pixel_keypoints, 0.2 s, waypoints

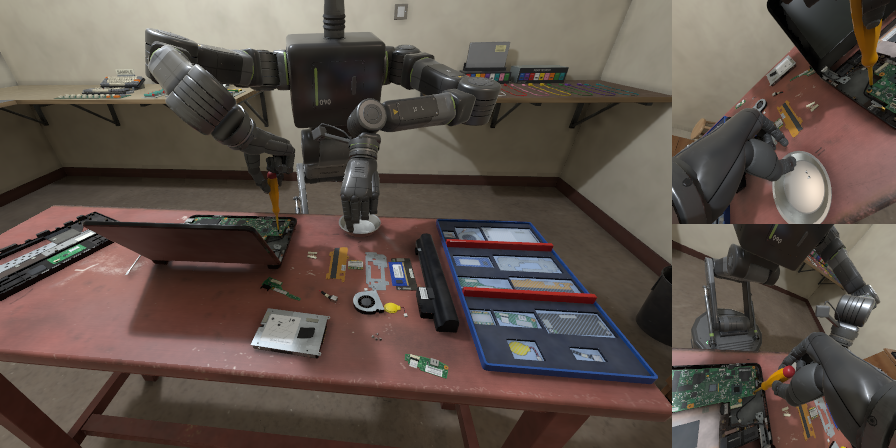R -130 -84 617, 3 77 64, 62 -52 59, 8, tips 15 30 124, 15 60 126, 7 45 63, -10 43 56, -22 41 51. L 36 -3 662, 3 84 54, 19 -53 82, 9, tips 15 -30 125, 15 -64 126, 6 -43 75, -10 -40 66, -21 -39 60. Base. Camera 399, -2 -84 -54

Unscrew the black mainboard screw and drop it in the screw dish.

R420352500431439506441436487t501510497i502491497m500500500r500499501l500500500 L516421500516490505514503497t500500499i501500500m499500500r500501499l500500499 B500500500
